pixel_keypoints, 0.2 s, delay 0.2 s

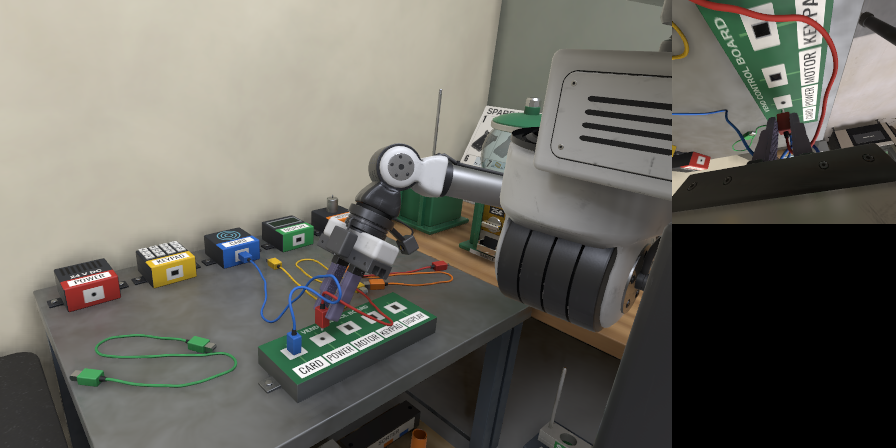R -11 121 680, -43 90 0, 64 30 -71, 18. Base. Camera 1286, 3 -93 -36

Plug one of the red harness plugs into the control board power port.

R528517501488625493497634511 B500500500
